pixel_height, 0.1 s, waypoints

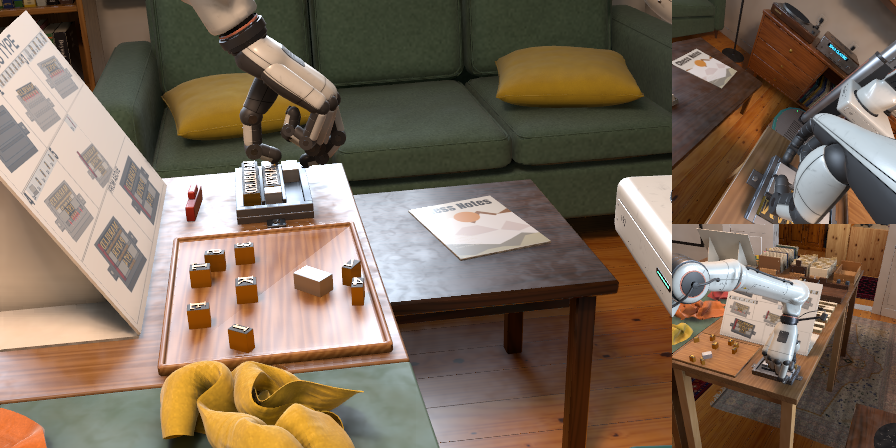R -89 450 1229, -17 99 -1, 98 17 9, 12, tips 24 43 154, 25 89 158, 9 64 89, -13 61 80, -32 60 72. Camera 474, -2 40 91, 100 5 0

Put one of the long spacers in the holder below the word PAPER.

R288157039501500498502t500498501i500500500m500500500r499500500l500500500
